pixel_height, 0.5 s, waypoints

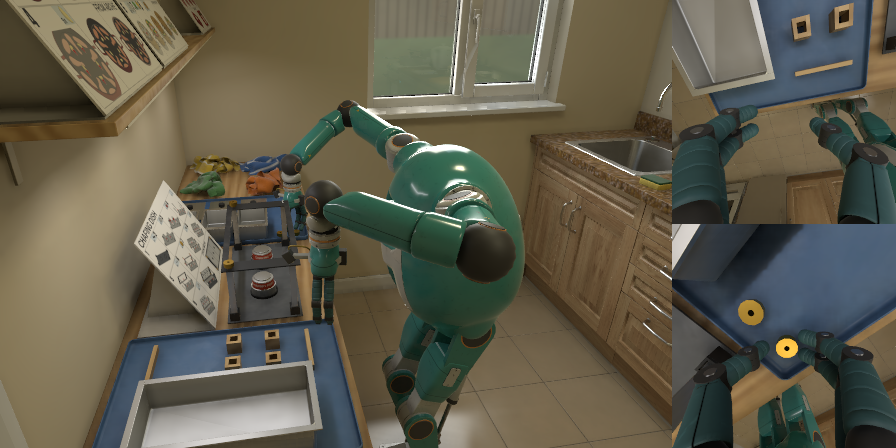R -155 745 1515, 0 100 -1, 51 1 86, 31, tips 0 -25 146, 12 24 147, -12 23 147. L -27 576 811, 0 100 -1, 10 1 100, 57, tips 0 38 145, 12 -37 147, -12 -37 147. Base. Camera 775, -1 43 90, 100 1 0

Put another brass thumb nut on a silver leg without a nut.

R294229025500500500489t500506500i500494500m500494500 L325305200500500500501t500500500i500499500m500500500 B500500500
